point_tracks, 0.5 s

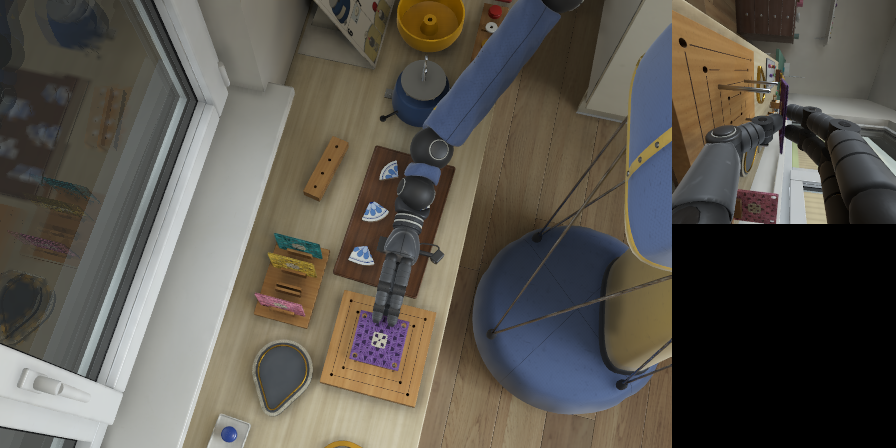R 99 180 1538, -25 94 -25, -5 -27 -96, 0, tips 0 -12 176, 15 10 178, -15 10 178. Camera 1625, -5 -33 -94
0: (398.9, 256.5, 1.567)
1: (384.7, 314.3, 1.548)
2: (384.9, 312.8, 1.528)
3: (0.000, -0.012, 0.176)
4: (0.015, 0.010, 0.178)
5: (-0.015, 0.010, 0.178)

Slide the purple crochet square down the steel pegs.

0: (398.0, 257.8, 1.581)
1: (383.9, 315.1, 1.560)
2: (384.1, 313.6, 1.541)
3: (0.000, -0.003, 0.172)
4: (0.015, 0.004, 0.175)
5: (-0.015, 0.002, 0.175)
